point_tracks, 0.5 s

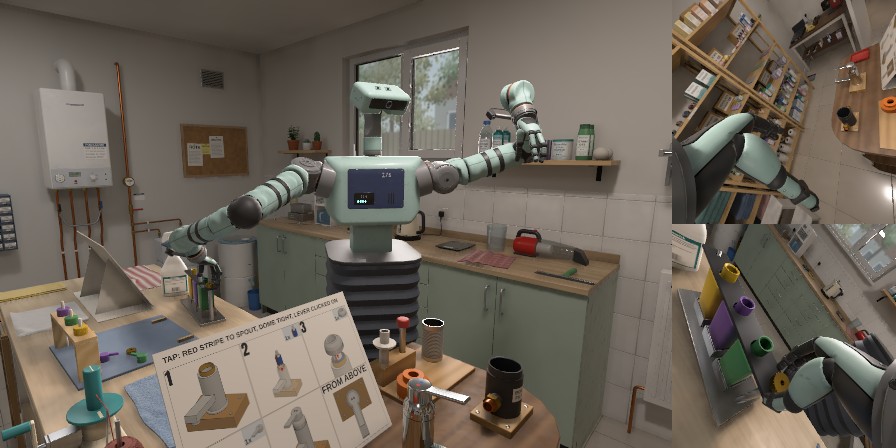R -436 204 1361, 0 98 17, 49 -15 86, 34, tips 12 16 105, 18 63 106, 4 63 105. L 518 -178 1076, 1 99 17, -9 -17 98, 81, tips 13 10 103, 18 -89 104, 3 -90 105. Base. Camera 571, -1 -99 -17
0: (205.7, 248.6, 1.340)
1: (201.6, 285.0, 1.338)
2: (213.7, 280.5, 1.385)
3: (0.012, 0.016, 0.105)
4: (0.018, 0.063, 0.106)
5: (0.004, 0.063, 0.105)
10: (529.6, 111.6, 1.056)
11: (516.3, 157.3, 1.125)
12: (537.1, 157.5, 1.026)
13: (0.013, 0.010, 0.103)
14: (0.018, -0.089, 0.104)
15: (0.003, -0.090, 0.105)
base: (0.000, 0.000, 0.000)

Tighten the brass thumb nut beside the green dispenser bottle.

0: (205.8, 248.1, 1.339)
1: (207.0, 284.8, 1.333)
2: (208.5, 279.8, 1.386)
3: (0.013, 0.015, 0.105)
4: (0.018, 0.062, 0.105)
10: (530.6, 111.9, 1.055)
11: (517.2, 157.5, 1.125)
12: (538.1, 157.8, 1.026)
